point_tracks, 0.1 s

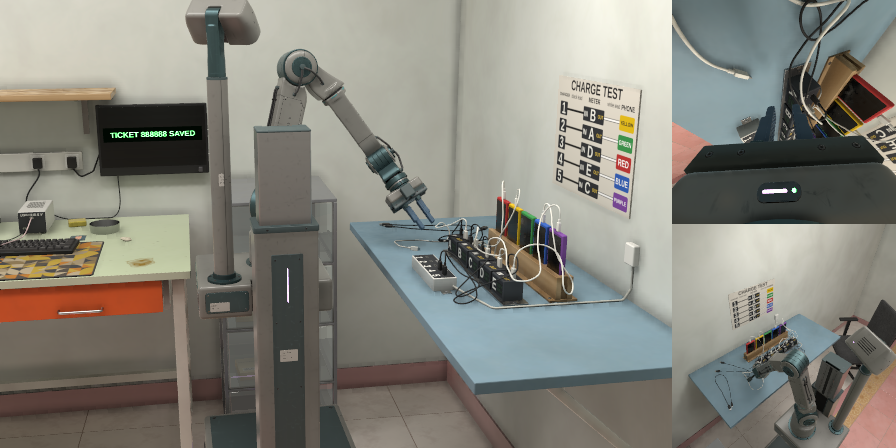R 252 -5 2321, 56 80 -22, 83 -53 18, 24. Base. Camera 670, 0 -97 -25
0: (400.2, 187.2, 2.347)
1: (418.5, 225.2, 2.317)
2: (431.1, 216.9, 2.325)
base: (0.000, 0.000, 0.000)

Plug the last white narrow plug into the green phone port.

0: (395.9, 189.3, 2.373)
1: (413.7, 225.7, 2.331)
2: (425.8, 219.2, 2.348)
